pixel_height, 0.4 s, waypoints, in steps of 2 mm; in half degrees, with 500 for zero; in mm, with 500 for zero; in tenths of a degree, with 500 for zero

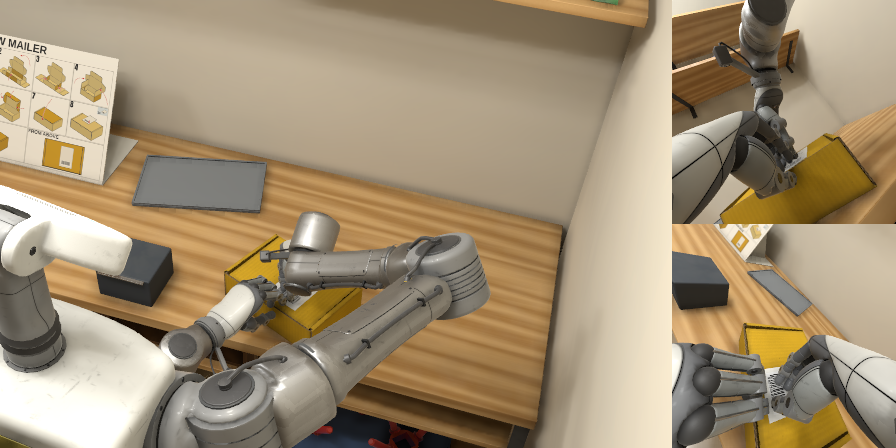R -23 1217 1159, -4 99 -14, -18 13 98, 16, tips 16 34 134, 25 67 136, 7 66 135, -11 67 131. L -53 1225 1117, 50 63 59, -40 78 -49, 10, tips 16 -34 134, 25 -68 136, 6 -53 129, -11 -67 131. Base. Camera 2111, 4 67 74, 100 -6 0

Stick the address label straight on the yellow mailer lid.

R289289447499500501502t500499500i501501500m500503502r500501500 L253300460500500500508t500501500i500500500m500484507r500497500 B500500500
